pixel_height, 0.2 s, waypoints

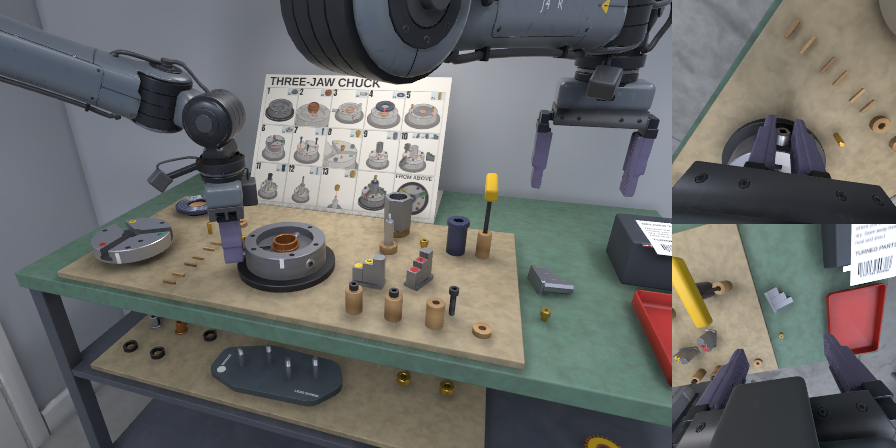R 310 196 528, 0 100 0, 94 0 -34, 94. L -169 331 605, 0 100 0, -20 0 98, 21. Base. Camera 382, -1 43 90, 100 2 0

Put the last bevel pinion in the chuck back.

R580179186 L232249052500500500511 B500500500
